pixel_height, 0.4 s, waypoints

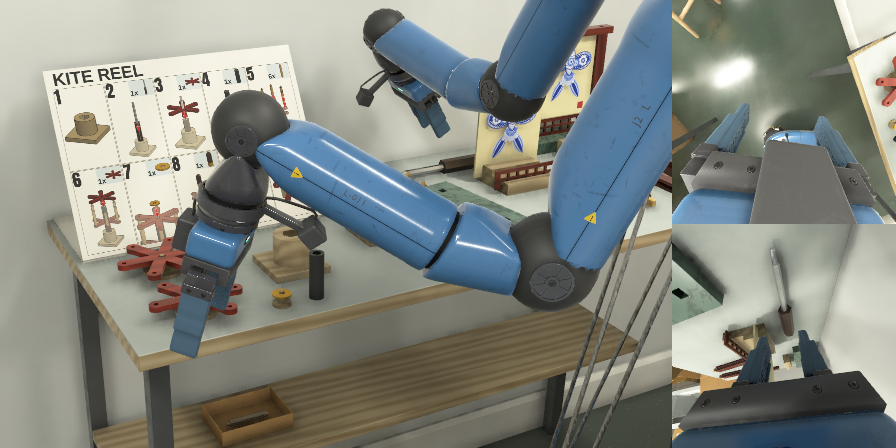R 187 569 1789, 44 84 32, -47 -8 88, 40. L -137 521 949, -26 97 5, 19 0 98, 94. Base. Camera 675, 0 40 92, 100 -1 0

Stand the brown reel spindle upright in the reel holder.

R445128087497500487500 L200318154
